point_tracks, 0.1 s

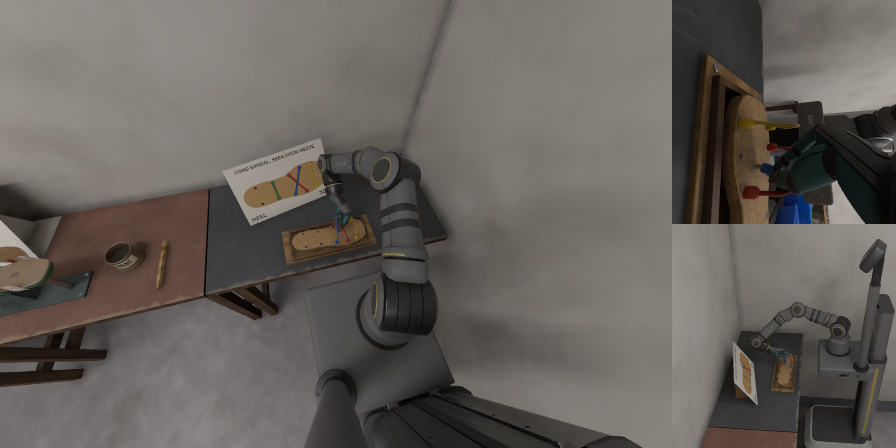R 8 10 783, -28 87 41, 72 47 -51, 0, tips 12 32 105, 14 46 106, 5 37 56. Base. Camera 740, 0 -51 -86
0: (347.8, 194.2, 0.733)
1: (335.3, 224.4, 0.788)
2: (339.5, 227.1, 0.778)
3: (0.012, 0.032, 0.105)
4: (0.014, 0.046, 0.106)
5: (0.005, 0.037, 0.056)
base: (0.000, 0.000, 0.000)

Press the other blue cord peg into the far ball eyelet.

0: (347.1, 192.1, 0.732)
1: (335.7, 223.2, 0.785)
2: (340.4, 225.7, 0.776)
3: (0.013, 0.040, 0.102)
4: (0.015, 0.038, 0.103)
